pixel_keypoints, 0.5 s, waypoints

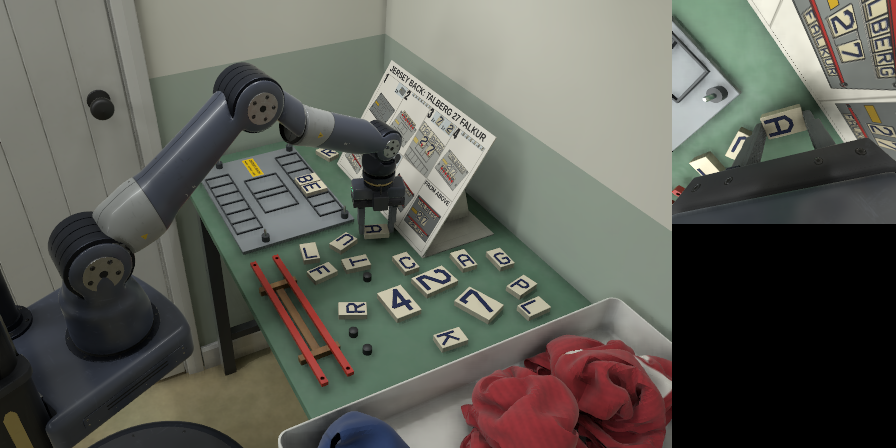R 90 7 1460, 0 79 61, 100 -6 8, 55. Base. Camera 925, 0 -79 -61

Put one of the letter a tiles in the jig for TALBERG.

R523384505507454504536450506
